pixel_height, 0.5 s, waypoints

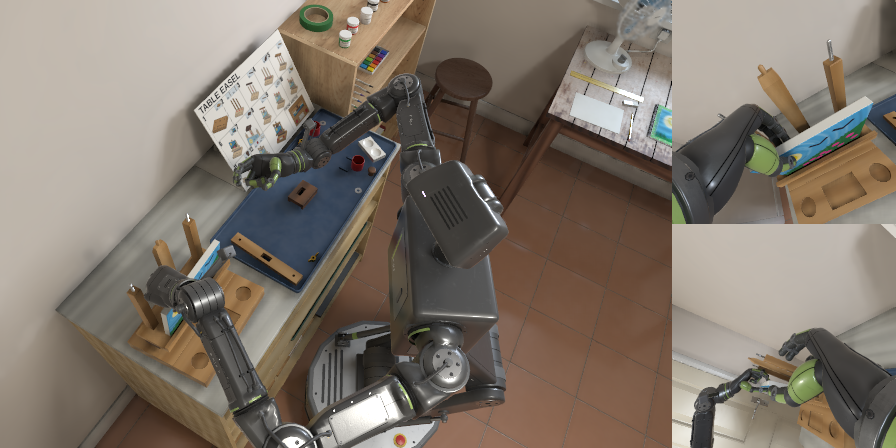R -106 986 735, -28 -23 -93, -96 6 27, 51, tips 15 14 124, 23 79 125, 6 79 125, -10 40 66, -21 39 60. L -240 1016 460, 0 98 18, 88 9 -47, 18, tips 12 -24 126, 19 -57 123, 2 -56 121, -10 -43 56, -22 -42 51. Base. Camera 1276, 8 84 54, 100 -10 0

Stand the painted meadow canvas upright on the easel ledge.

R252182290500500500500t500500500i500500500r500500500l500500500 L169283262514488519509t503498499i504490502m503490504r500502506l500502506
